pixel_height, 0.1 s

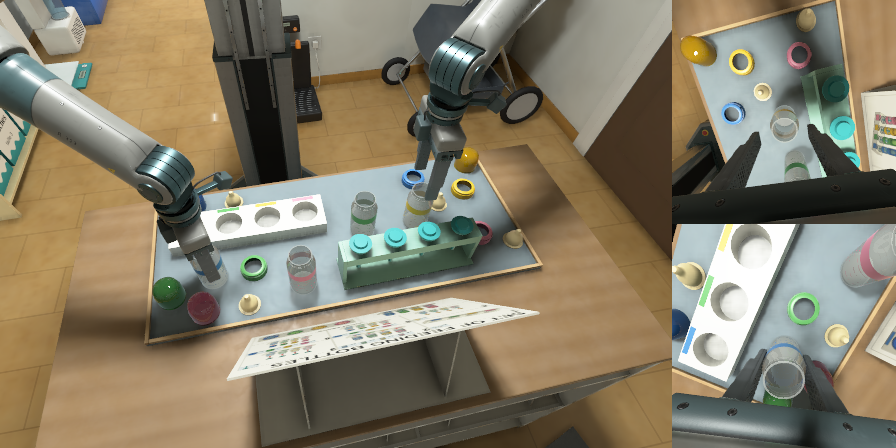R -258 693 412, 0 100 0, 49 0 -87, 56. L 194 607 567, 0 100 0, 12 0 -99, 76. Base. Camera 764, 0 80 59, 100 -1 0

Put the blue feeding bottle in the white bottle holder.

R205258085500500500490 L425178156 B500500500
